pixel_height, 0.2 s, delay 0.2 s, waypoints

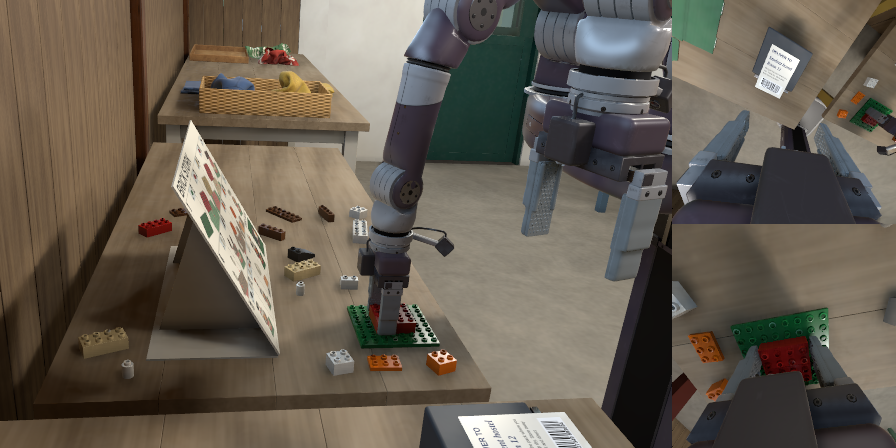R 110 502 928, -1 100 0, -16 0 99, 69. L 234 203 537, 0 100 0, -43 0 90, 94. Base. Camera 525, 2 35 94, 100 -7 0

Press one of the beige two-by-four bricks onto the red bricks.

R377282074500500500500 L576241322
